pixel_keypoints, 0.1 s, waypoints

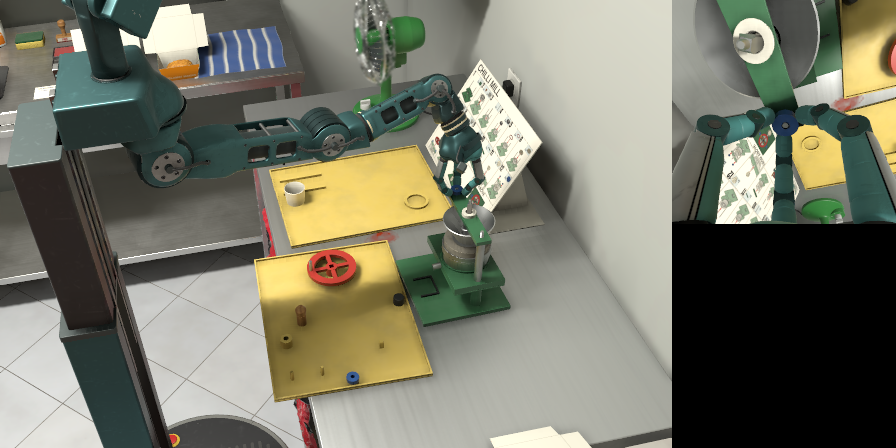R 277 -84 1824, 5 76 64, -82 -34 46, 24, tips 0 -20 152, 19 11 153, -17 10 153. Base. Camera 1356, -4 -76 -64

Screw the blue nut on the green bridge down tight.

R622378500629449499609438501t500499499i502501499m501500500 B500500500
